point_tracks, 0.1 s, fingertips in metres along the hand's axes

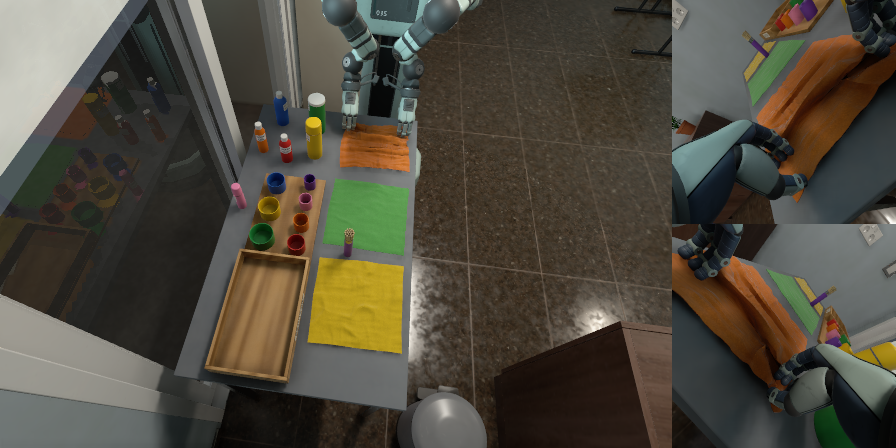R 55 -351 1323, -3 55 83, -7 83 -55, 13, tips 13 29 103, 17 53 105, 4 56 105, -11 51 102. L 225 -330 1313, -2 50 86, 10 -86 50, 27, tips 12 -16 104, 18 -54 105, 4 -56 104, -10 -54 102. Base. Camera 971, 1 -50 -87
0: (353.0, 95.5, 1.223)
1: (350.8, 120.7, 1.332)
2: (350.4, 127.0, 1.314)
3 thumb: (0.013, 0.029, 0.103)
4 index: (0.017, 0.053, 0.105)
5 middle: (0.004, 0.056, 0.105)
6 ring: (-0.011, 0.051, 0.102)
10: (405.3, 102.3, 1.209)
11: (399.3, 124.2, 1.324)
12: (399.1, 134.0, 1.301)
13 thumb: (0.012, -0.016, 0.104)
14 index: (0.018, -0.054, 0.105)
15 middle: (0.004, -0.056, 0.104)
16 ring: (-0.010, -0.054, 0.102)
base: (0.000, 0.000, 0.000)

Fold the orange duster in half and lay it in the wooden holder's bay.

0: (352.8, 96.0, 1.226)
1: (350.8, 120.7, 1.336)
2: (350.3, 127.8, 1.316)
3 thumb: (0.013, 0.025, 0.104)
4 index: (0.017, 0.054, 0.105)
5 middle: (0.004, 0.055, 0.105)
6 ring: (-0.011, 0.052, 0.102)
10: (405.2, 103.4, 1.211)
11: (399.1, 127.1, 1.322)
12: (399.0, 133.4, 1.306)
13 thumb: (0.013, -0.027, 0.103)
14 index: (0.018, -0.053, 0.104)
15 middle: (0.004, -0.057, 0.104)
16 ring: (-0.010, -0.053, 0.102)
